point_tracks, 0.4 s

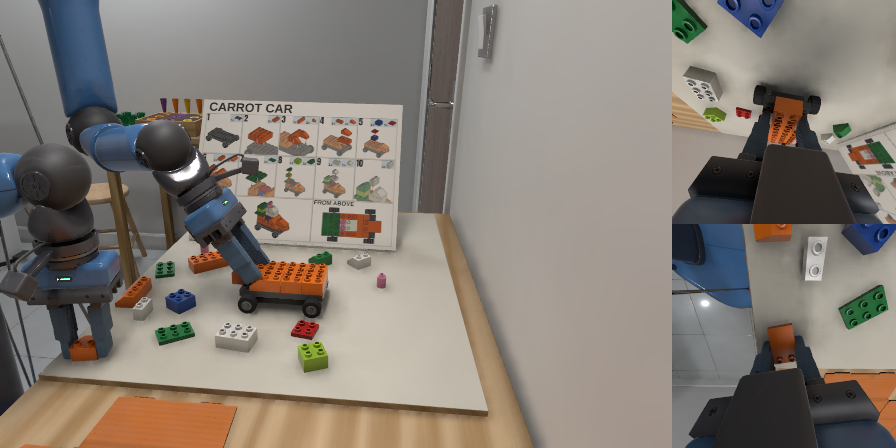R -321 156 618, -1 94 35, 99 -2 10, 31. L -127 67 744, 55 80 24, 11 -35 93, 38. Base. Camera 396, 1 -93 -36
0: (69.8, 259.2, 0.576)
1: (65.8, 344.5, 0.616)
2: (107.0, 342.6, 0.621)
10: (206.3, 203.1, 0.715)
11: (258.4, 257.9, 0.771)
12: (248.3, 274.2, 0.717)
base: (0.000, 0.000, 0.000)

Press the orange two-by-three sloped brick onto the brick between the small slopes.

0: (71.7, 250.3, 0.574)
1: (71.4, 336.5, 0.614)
2: (105.1, 334.6, 0.619)
10: (195.1, 179.5, 0.714)
11: (243.9, 239.4, 0.769)
12: (236.0, 251.2, 0.712)
